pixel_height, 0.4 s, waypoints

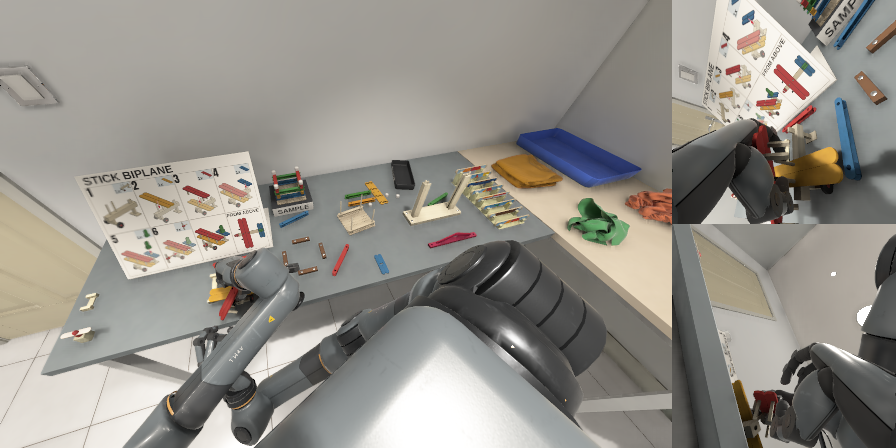R -264 558 172, -4 -22 97, -47 -86 -21, 12, tips 17 27 107, 26 65 109, 6 44 75, -13 40 66. L -262 547 262, -35 92 -20, 65 8 -76, 9, tips 14 -29 107, 25 -63 108, 6 -45 63, -14 -43 56. Base. Camera 610, 0 75 66, 100 0 0

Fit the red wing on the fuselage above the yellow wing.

R223313055500500501498t500502499i500500501m500499500r500499500 L235287061499501499491t504487492i499512494m500500500r500500500 B500500500
